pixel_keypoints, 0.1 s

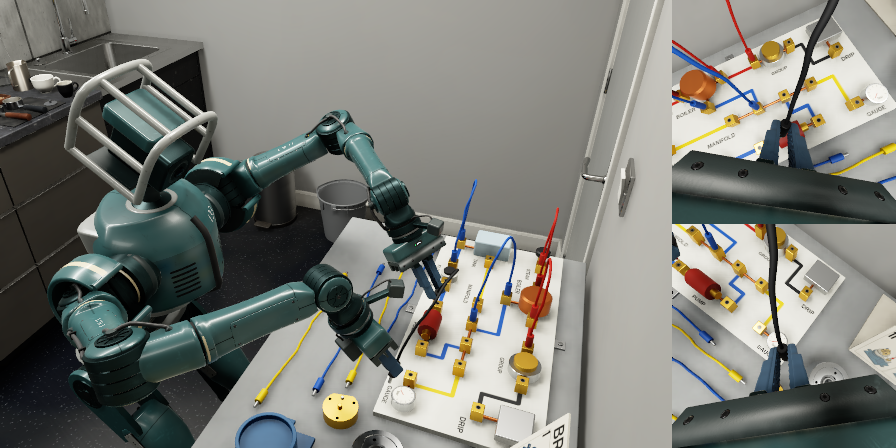R 94 239 958, 52 69 51, 44 30 -84, 12. L 196 131 1122, 44 88 17, -82 47 -32, 12. Base. Camera 844, -2 -84 -54

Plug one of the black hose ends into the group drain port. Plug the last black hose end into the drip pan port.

R538654497574707491580716502 L588538476615622470622613468 B500500500
